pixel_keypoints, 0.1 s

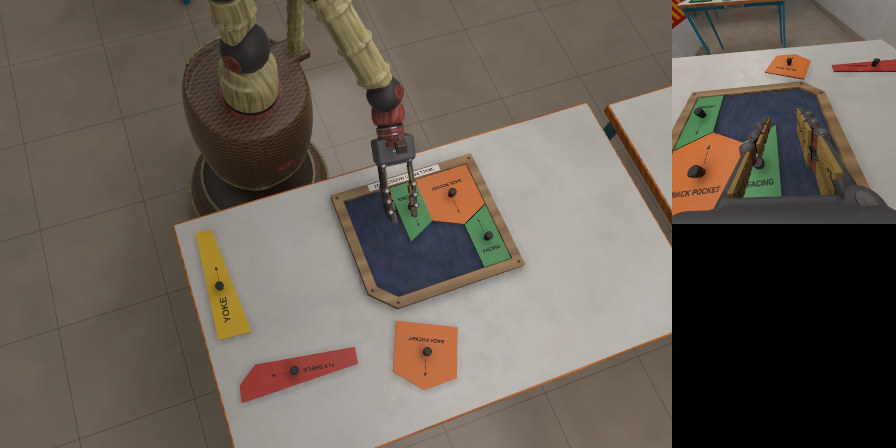R 158 -31 1361, 17 95 27, -97 22 -14, 42. Base. Camera 1346, 6 -36 -93

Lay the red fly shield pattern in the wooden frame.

R547429484565500482539506483 B500500500
